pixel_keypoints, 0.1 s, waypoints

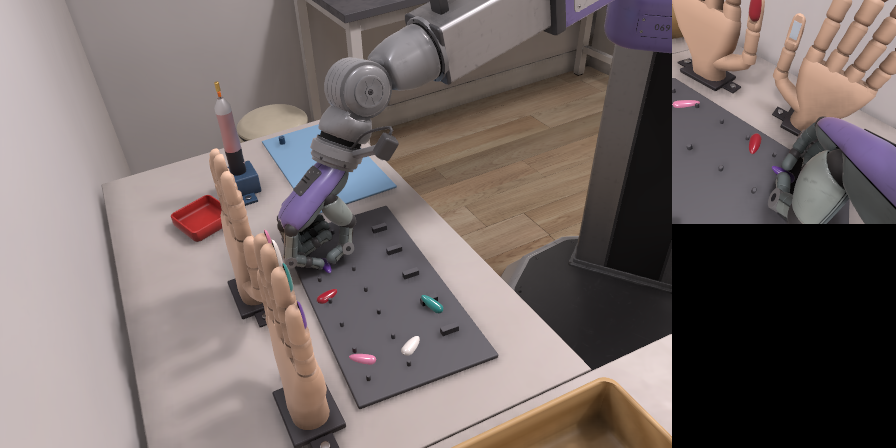R -11 57 758, 29 86 42, -90 39 -19, 0, tips 18 38 104, 19 57 103, 7 34 77, -8 30 70, -17 31 62. Base. Camera 1312, -11 -78 -61

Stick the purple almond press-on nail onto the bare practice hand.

R460434493496554494482563494t500502499i501497499m500499500r500500498l500500500 B500500500
